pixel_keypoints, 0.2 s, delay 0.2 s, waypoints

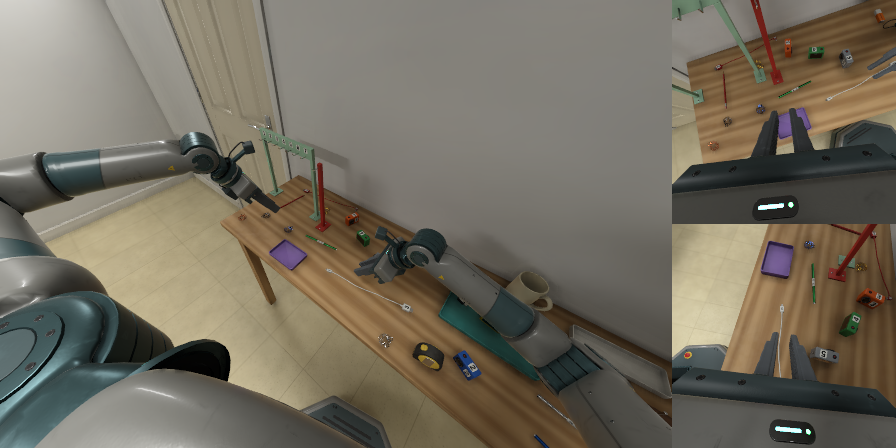R 80 142 712, -47 34 82, 58 -58 57, 21. L -201 -57 710, 38 38 84, 65 54 -54, 21. Base. Head 25 45. Camera 716, 0 -70 -71

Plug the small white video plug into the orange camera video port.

R523545536500564533507551532 L409442501 B500500500
